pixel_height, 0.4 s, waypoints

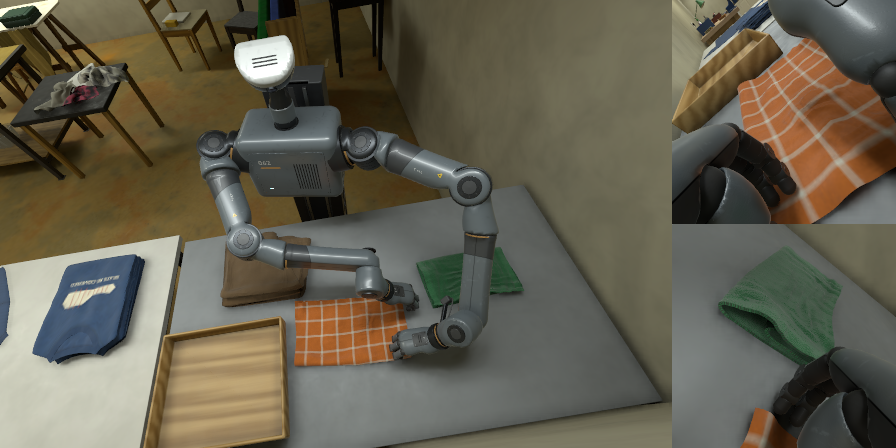R 100 979 352, -6 100 0, 100 6 6, 44, tips 17 16 123, 26 77 125, 6 77 125, -15 77 121. L 113 976 211, -5 100 -2, 100 5 7, 35, tips 17 -21 124, 26 -73 125, 6 -73 125, -15 -73 121. Base. Camera 999, -9 82 56, 99 10 0

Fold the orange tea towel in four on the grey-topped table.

R396299015500500500499t500500500i500500500r500500500 L406344017500500500501t500500500i500500500m500500500r500500500
